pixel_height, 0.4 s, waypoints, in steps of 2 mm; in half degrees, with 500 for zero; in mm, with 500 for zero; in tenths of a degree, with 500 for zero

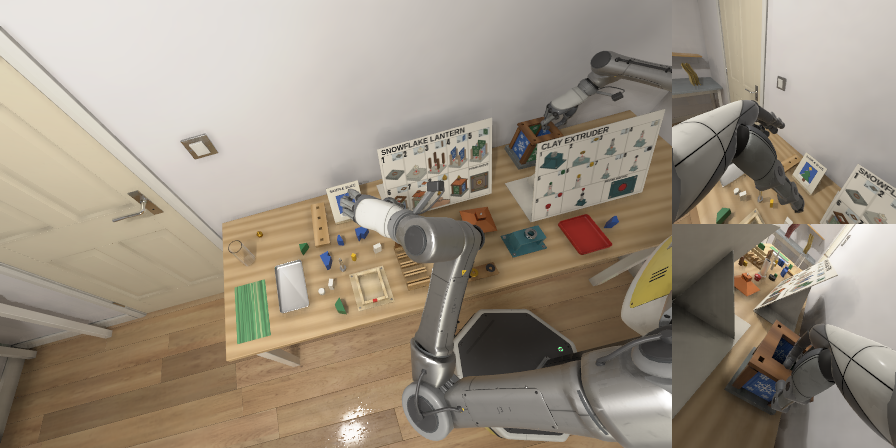R 695 935 901, -1 100 0, -99 -1 -17, 9, tips 17 34 122, 18 70 123, 7 48 67, -11 47 60. L 3 595 406, 7 72 69, 97 11 -22, 104, tips 9 10 133, 25 -112 135, 6 -113 135, -11 -113 131. Base. Camera 1853, -13 86 50, 99 15 0

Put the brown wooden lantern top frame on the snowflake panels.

R550128457500500500491t498519493i503483493m500499501r500500500 L375199629 B500500500
